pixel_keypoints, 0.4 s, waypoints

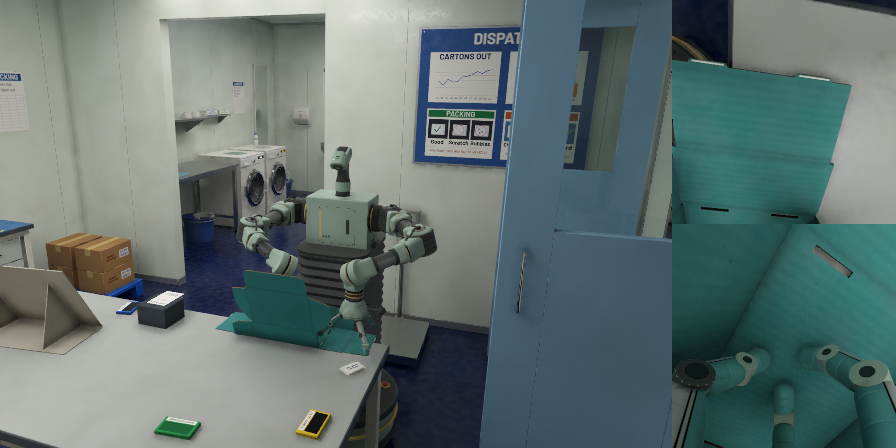R -172 365 1711, -1 96 26, 28 -25 93, 28, tips 0 -22 147, 20 11 147, -19 11 147. L 57 384 1638, -2 96 26, 34 25 -91, 142, tips 0 109 127, 95 -55 129, -95 -55 129. Base. Camera 1619, 1 -97 -26

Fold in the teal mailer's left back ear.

R449612503446666500452655506t500499501i503505503m496503502 L516622500525690500506656500t500500500i500500500m499499499 B501500500
